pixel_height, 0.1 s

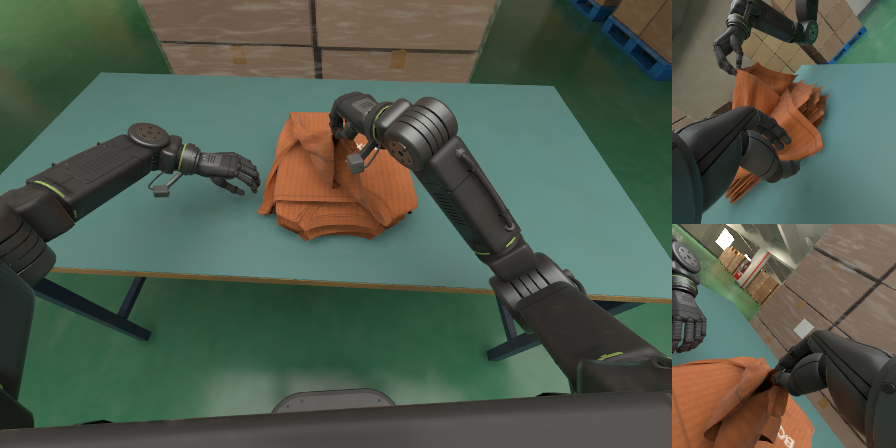R 6 343 443, -27 87 42, -45 -50 74, 0, tips 13 38 102, 17 47 105, 4 46 105, -11 40 102, -23 43 92. L -202 499 440, 39 92 9, -92 39 2, 23, tips 12 -22 104, 17 -57 105, 3 -58 105, -11 -58 102, -23 -59 92. Base. Head -3 55. Camera 550, 0 82 57, 100 0 0

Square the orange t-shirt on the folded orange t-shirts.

R338131207t504530481i499480490m501491496r500500500l500500500 L244185053507499482507t500505500i500496500m500496500r500496500l500496500 B500500500 E500499
